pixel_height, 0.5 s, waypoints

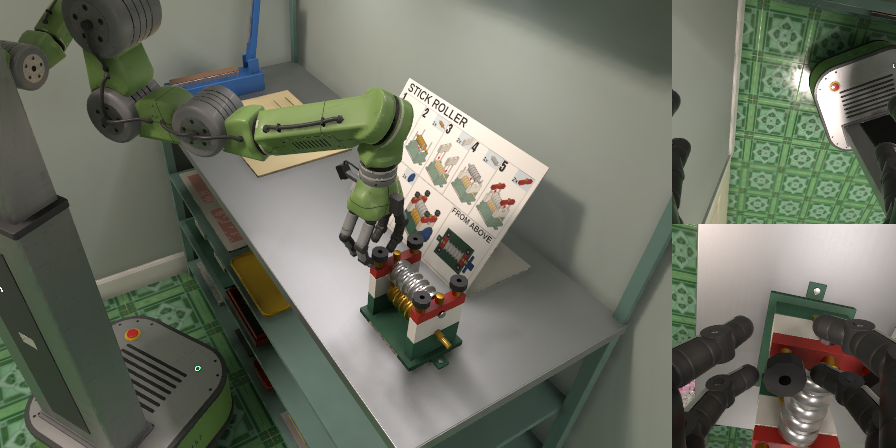R 74 650 727, 1 100 0, 72 0 69, 37, tips 19 -27 147, 18 26 147, -18 26 147, -18 -26 146. L -585 648 1410, 0 100 0, 62 0 -78, 126, tips 18 74 147, 18 -74 147, -18 -74 147, -18 74 147. Base. Camera 809, 1 63 77, 100 -2 0

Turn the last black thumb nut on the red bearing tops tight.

R370254160499362500500t500500500i500500500m500500500r500500500 L114074161 B500500500
